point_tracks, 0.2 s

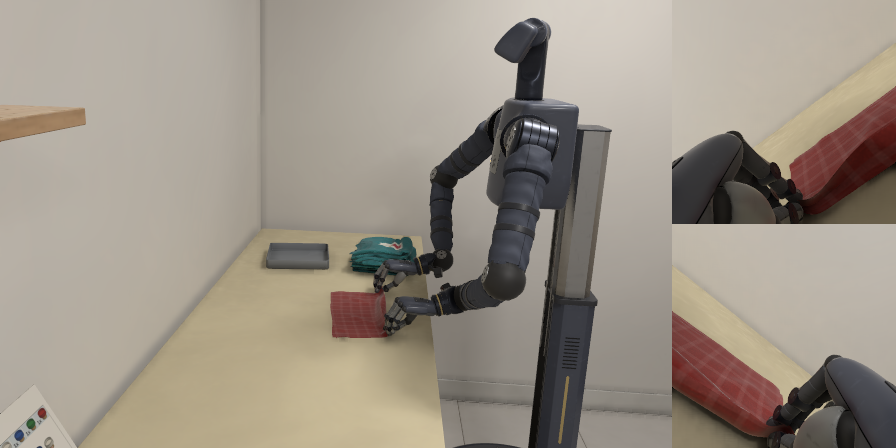R 137 208 2069, -61 77 17, -79 -58 -18, 0, tips 14 38 124, 21 50 126, 6 48 125, -13 47 122, -28 49 109. L 145 285 1766, -60 78 17, 80 57 18, 0, tips 18 -40 124, 23 -53 126, 3 -46 124, -13 -47 122, -28 -49 109. Base. Camera 726, 3 -97 -24
0: (401.6, 259.4, 2.049)
1: (380.4, 290.0, 2.071)
2: (375.5, 286.4, 2.067)
3: (0.014, 0.038, 0.124)
4: (0.021, 0.050, 0.126)
5: (0.006, 0.048, 0.125)
6: (-0.013, 0.047, 0.122)
7: (-0.028, 0.049, 0.109)
10: (415.7, 293.9, 1.746)
11: (391.2, 329.6, 1.768)
12: (385.4, 325.6, 1.765)
13: (0.018, -0.040, 0.124)
14: (0.023, -0.053, 0.126)
15: (0.003, -0.046, 0.124)
16: (-0.013, -0.047, 0.122)
17: (-0.028, -0.049, 0.109)
base: (0.000, 0.000, 0.000)

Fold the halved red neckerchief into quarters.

0: (403.5, 260.5, 2.050)
1: (380.7, 289.9, 2.071)
2: (376.0, 286.1, 2.067)
3: (0.019, 0.068, 0.111)
4: (0.019, 0.031, 0.116)
5: (0.005, 0.040, 0.121)
10: (417.7, 295.2, 1.747)
11: (391.3, 329.6, 1.769)
12: (385.7, 325.4, 1.765)
13: (0.019, -0.068, 0.111)
14: (0.019, -0.032, 0.117)
15: (0.004, -0.040, 0.121)
17: (-0.028, -0.050, 0.109)
